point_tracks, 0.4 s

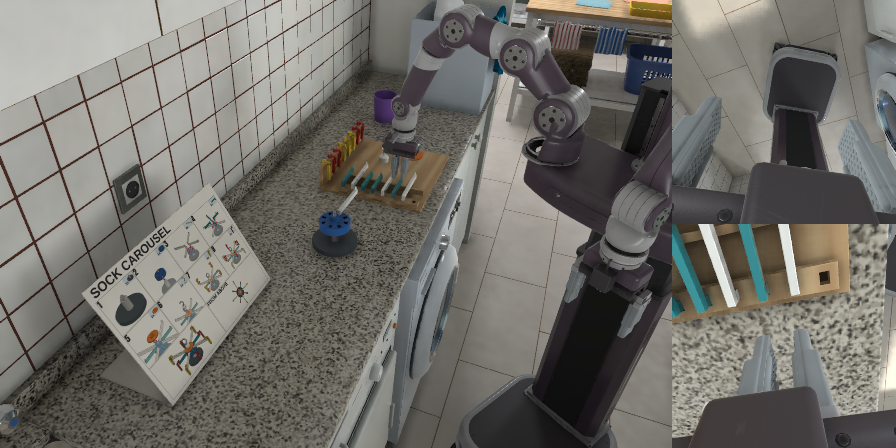R 190 -150 1634, -2 81 59, 92 24 -31, 17. L 462 153 958, 0 80 60, -60 -48 64, 94. Base. Camera 971, 0 -80 -59
0: (401.6, 137.0, 1.563)
1: (392.3, 171.7, 1.639)
2: (403.9, 174.3, 1.628)
10: (618.5, 257.7, 0.887)
11: (568.9, 291.8, 0.995)
12: (627.7, 329.3, 0.922)
base: (0.000, 0.000, 0.000)

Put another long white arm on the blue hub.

0: (407.7, 150.2, 1.611)
1: (398.6, 183.2, 1.688)
2: (410.0, 185.8, 1.677)
10: (618.1, 257.3, 0.887)
11: (568.5, 291.4, 0.995)
12: (627.3, 328.9, 0.922)
